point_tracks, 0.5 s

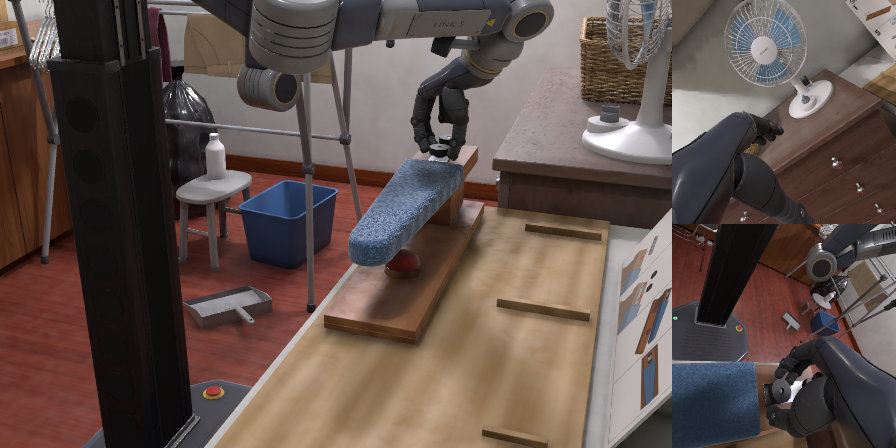R 151 -112 1115, 1 92 39, -59 -31 75, 32, tips 15 23 124, 24 70 125, 6 70 125, -10 40 65, -22 39 59. L 155 -359 1450, 33 91 26, -88 19 45, 96, tips 15 12 123, 21 -106 124, 4 -106 125, -13 -107 122, -28 -104 102. Base. Camera 477, -1 -92 -39
0: (443.2, 61.9, 1.068)
1: (452.3, 149.7, 1.096)
2: (427.2, 141.2, 1.135)
3: (0.015, 0.023, 0.124)
4: (0.024, 0.070, 0.125)
5: (0.006, 0.070, 0.125)
6: (-0.010, 0.040, 0.065)
7: (-0.022, 0.039, 0.059)
10: (398.1, -32.3, 1.419)
11: (389.5, 40.4, 1.476)
12: (446.7, 22.1, 1.424)
13: (0.015, 0.012, 0.123)
14: (0.021, -0.106, 0.124)
15: (0.004, -0.106, 0.125)
16: (-0.013, -0.107, 0.122)
17: (-0.028, -0.104, 0.102)
base: (0.000, 0.000, 0.000)

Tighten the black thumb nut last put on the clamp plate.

0: (443.5, 60.7, 1.069)
1: (454.8, 147.4, 1.101)
2: (423.7, 141.0, 1.130)
6: (-0.010, 0.040, 0.066)
7: (-0.021, 0.039, 0.059)
10: (397.7, -32.4, 1.420)
11: (389.2, 40.3, 1.477)
12: (446.3, 21.9, 1.425)
